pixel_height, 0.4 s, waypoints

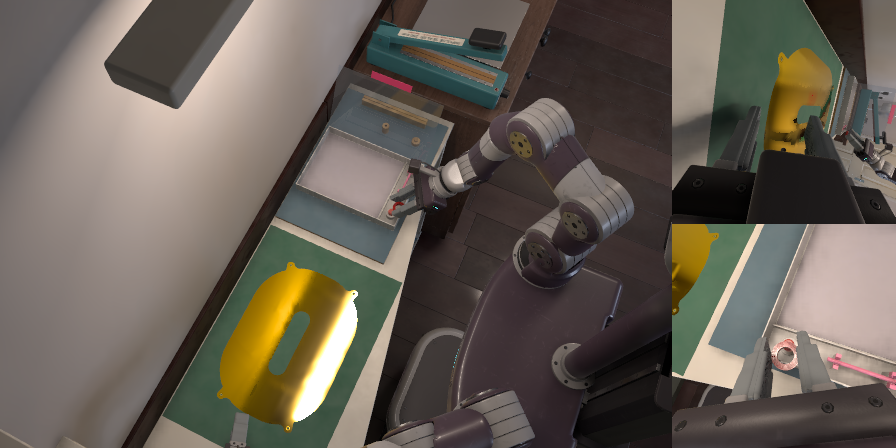R 142 1349 652, -66 75 -4, -4 1 100, 29. L -205 1371 153, 0 52 85, 24 -83 51, 50. Base. Camera 1419, 0 91 41, 100 0 0

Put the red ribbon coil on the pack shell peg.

R394205066501500500490 L238427047 B500500500
